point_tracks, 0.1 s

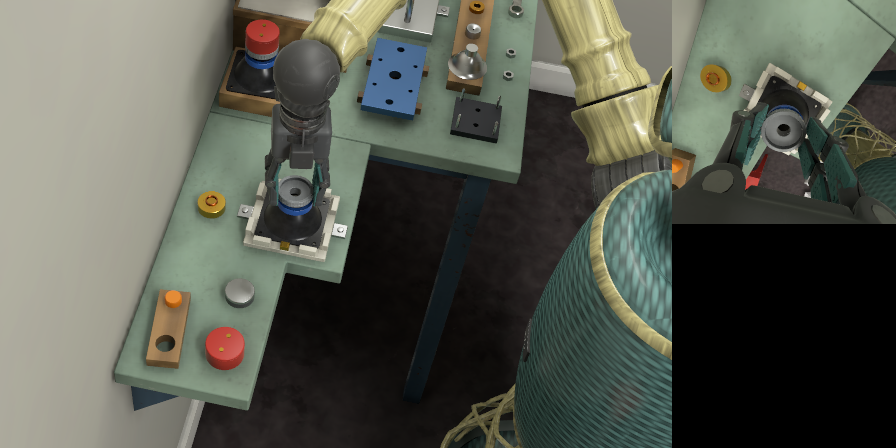R -59 -56 1546, -9 61 79, 99 1 10, 52. Camera 1273, 9 -61 -79
0: (300.1, 129.5, 1.451)
1: (270.6, 184.2, 1.542)
2: (319.2, 185.1, 1.549)

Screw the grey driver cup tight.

0: (300.2, 128.6, 1.452)
1: (274.5, 182.2, 1.545)
2: (315.4, 185.6, 1.548)
